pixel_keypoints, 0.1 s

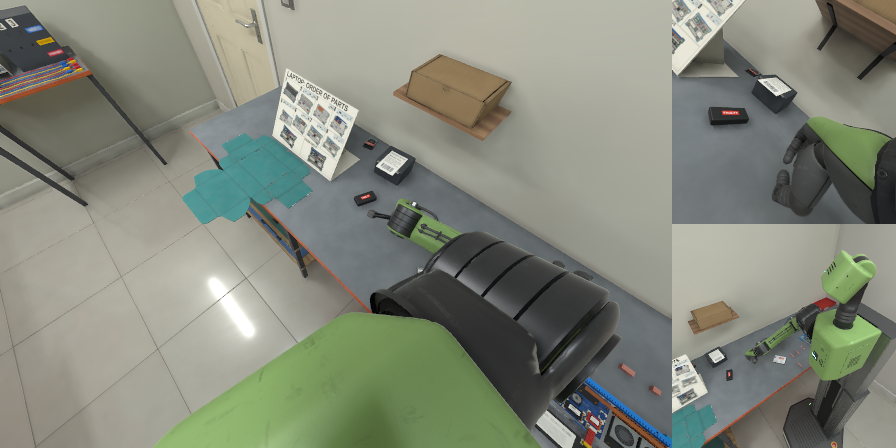R 198 -7 764, 0 46 89, 46 -79 41, 4, tips 18 33 106, 18 61 108, 7 44 74, -10 40 66. Base. Camera 726, 0 -52 -86

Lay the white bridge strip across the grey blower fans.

R568466501556501498561489504t500500500i500500500m500500500r500500500 B516499441
